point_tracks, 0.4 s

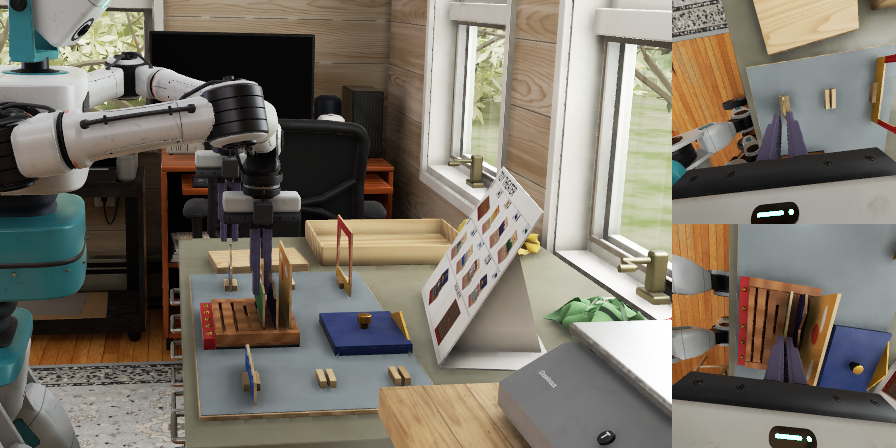R -132 109 1723, -3 97 24, 99 -1 17, 3. L -211 21 1962, -2 97 23, 99 -1 16, 10. Base. Camera 585, 3 -97 -22
0: (260.1, 218.5, 1.694)
1: (252.6, 285.6, 1.721)
2: (265.7, 285.4, 1.725)
10: (228.2, 173.9, 1.935)
11: (235.9, 233.5, 1.964)
12: (220.6, 233.7, 1.959)
base: (0.000, 0.000, 0.000)

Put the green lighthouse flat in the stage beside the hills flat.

0: (260.3, 220.7, 1.694)
1: (253.6, 287.7, 1.722)
2: (265.0, 287.5, 1.725)
10: (229.5, 176.6, 1.935)
11: (240.6, 236.0, 1.967)
12: (218.1, 236.2, 1.959)
